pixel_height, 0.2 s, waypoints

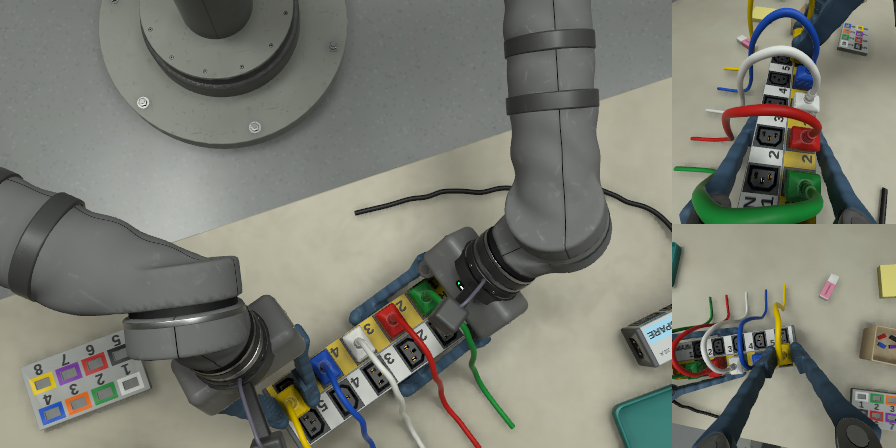R -44 754 -74, 24 91 -35, -82 0 -58, 20. L 59 830 -26, -55 69 -47, -56 11 82, 75. Camera 854, 0 99 13, 100 0 0

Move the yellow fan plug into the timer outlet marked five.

R287395089501501500480 L388341008499501497490
